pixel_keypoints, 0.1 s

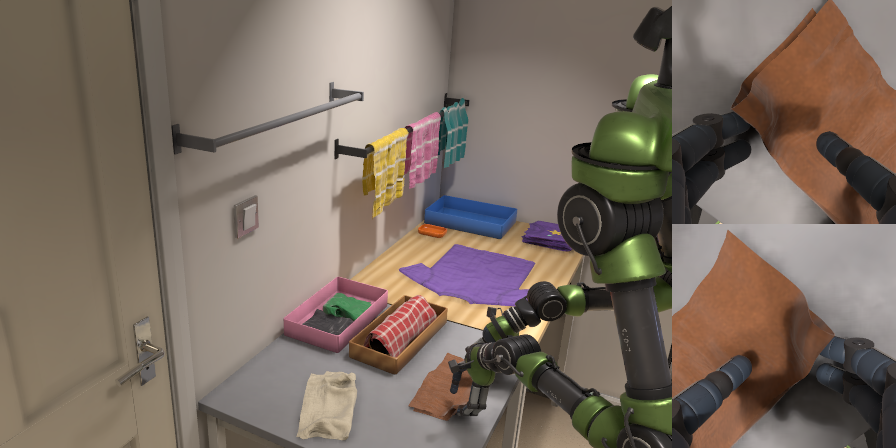R 367 355 1583, -30 81 51, 93 13 35, 45, tips 0 -32 146, 12 30 146, -12 30 146. L 287 405 1455, -30 81 51, -22 -58 78, 46, tips 0 32 145, 12 -31 147, -12 -31 147. Base. Camera 951, 1 -93 -37

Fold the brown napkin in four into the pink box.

R665656499633706498657708500t500498500i500502500m500503500 L645705499617741501629778497t500502500i500497500m500497500
